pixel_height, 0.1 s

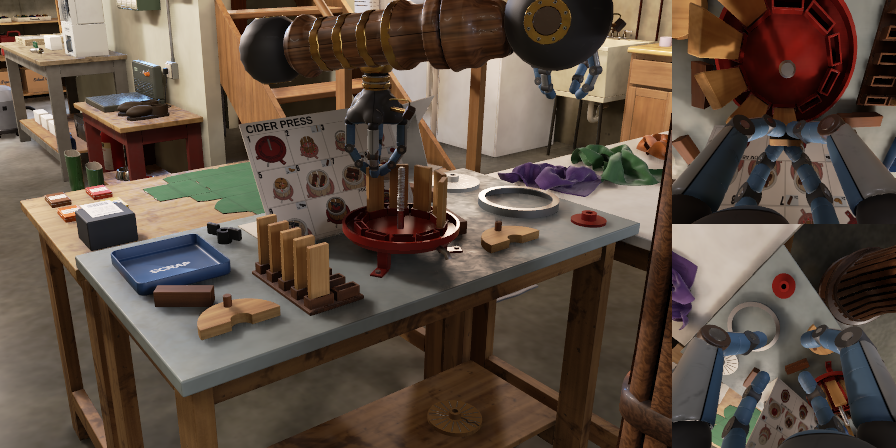R 524 278 1617, 0 100 0, -78 0 -63, 70, tips 0 -45 179, 44 0 179, 0 44 179, -44 0 179. L 83 430 1499, 0 100 0, -15 0 -99, 14, tips 0 18 177, 15 5 175, -3 -16 177, -16 -4 176. Camera 605, 0 35 94, 100 1 0

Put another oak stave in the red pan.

R562088327500500500501t500500500i500500501m500500501r500500501 L375168174500499500502t500502500i502499500m501498500r499501500
